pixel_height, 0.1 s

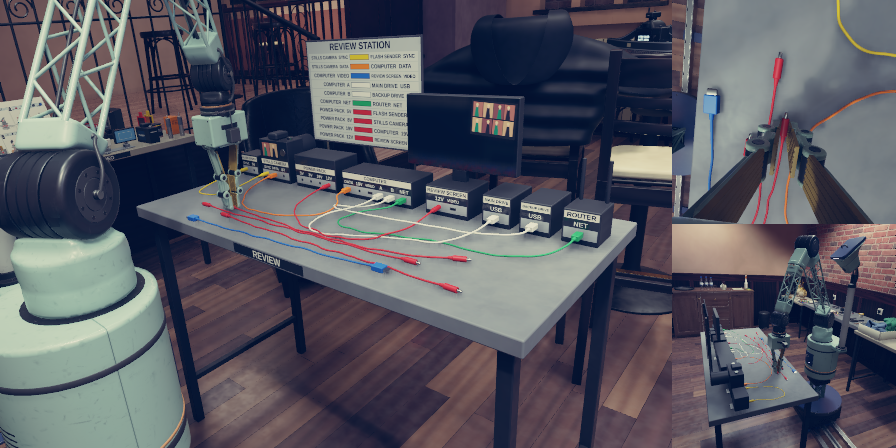R -326 439 1394, 0 100 0, 64 0 76, 11. Base. Camera 466, -3 36 93, 100 8 0

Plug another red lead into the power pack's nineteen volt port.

R230197033500500500489 B500500500
